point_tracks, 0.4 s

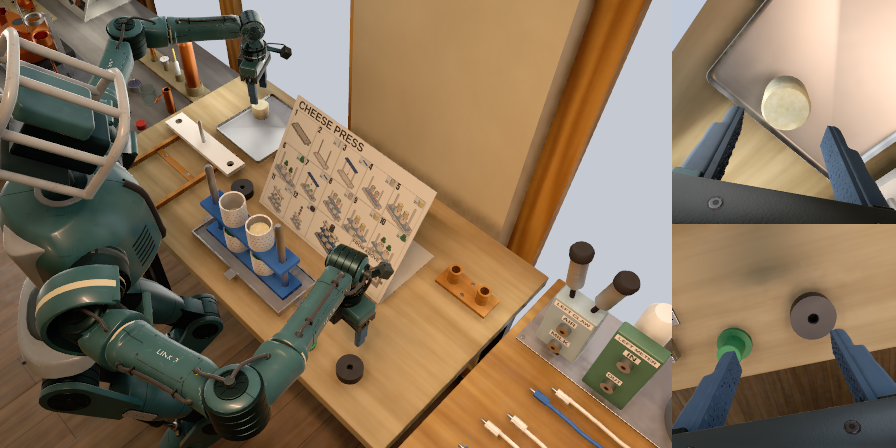R 17 201 1224, -1 62 78, 70 57 -44, 73. L -214 -367 1727, -1 62 78, -27 75 -60, 64. Base. Camera 1213, 0 -62 -78
0: (345.0, 292.4, 1.131)
1: (327.1, 310.3, 1.245)
2: (360.4, 340.6, 1.204)
10: (253.5, 54.4, 1.633)
11: (252.4, 100.1, 1.702)
12: (262.7, 81.2, 1.752)
base: (0.000, 0.000, 0.000)

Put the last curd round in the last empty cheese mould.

10: (254.5, 64.0, 1.655)
11: (253.4, 108.7, 1.724)
12: (263.5, 89.8, 1.774)
